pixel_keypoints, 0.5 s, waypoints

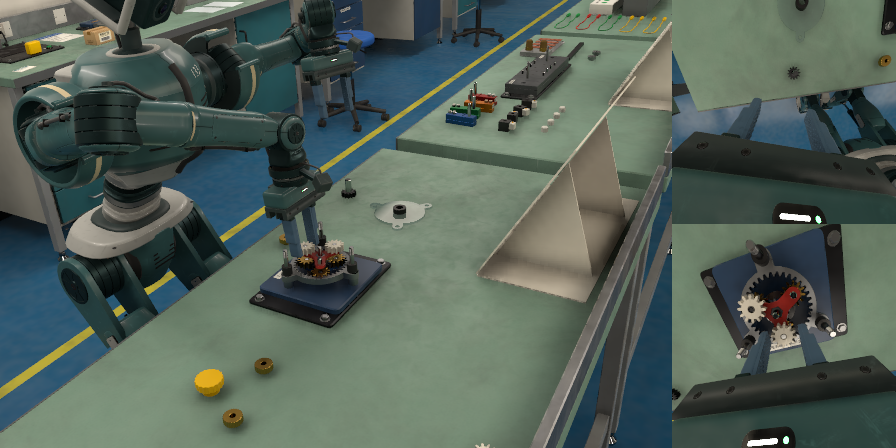R -56 35 1216, 16 90 41, -56 42 -71, 39. L 0 -255 1526, 18 93 30, -79 32 -52, 61. Base. Camera 669, -6 -88 -46

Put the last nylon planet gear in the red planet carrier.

R453408487475492487456514487 L489246500 B499500500
